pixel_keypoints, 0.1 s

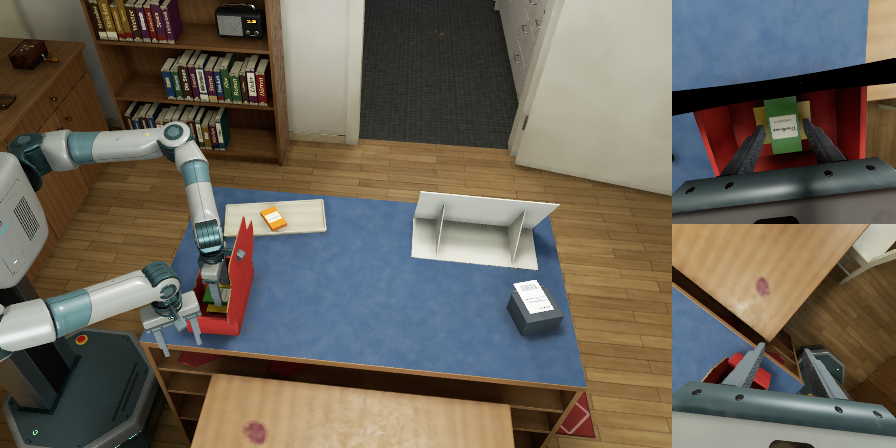R -388 304 1399, -1 69 72, -90 30 -30, 70. L -354 210 1716, -1 70 72, -8 71 -70, 70. Base. Camera 1429, 1 -70 -72

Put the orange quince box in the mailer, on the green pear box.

R337637500364668500329688500 L376542475 B500500500
